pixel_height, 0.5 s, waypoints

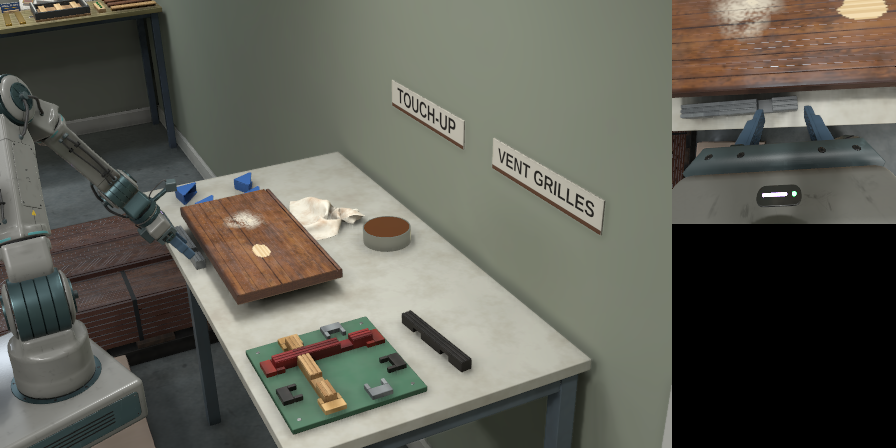R -404 938 1762, 52 82 25, 43 0 -90, 57. Base. Camera 993, -2 45 89, 100 5 0

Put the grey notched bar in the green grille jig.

R193254029500501500500 B500500500
